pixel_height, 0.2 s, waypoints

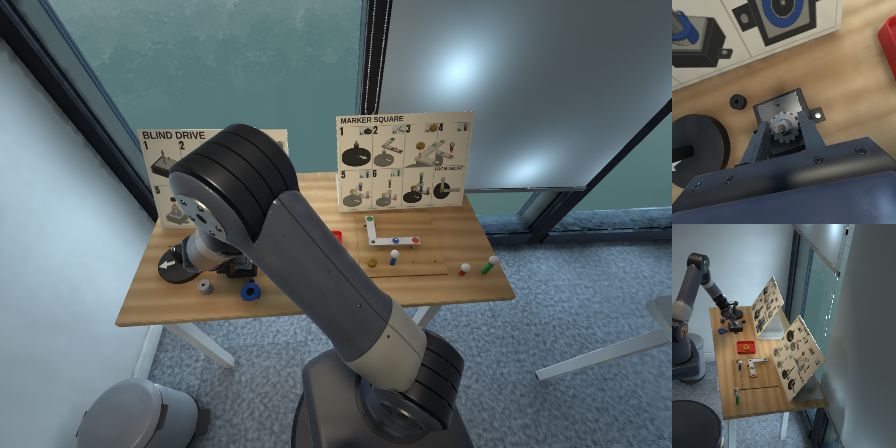R -266 670 408, 0 87 49, 100 1 -1, 41. Head -14 52. Camera 719, 0 79 61, 100 0 0

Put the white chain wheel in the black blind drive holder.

R239256049500500500512
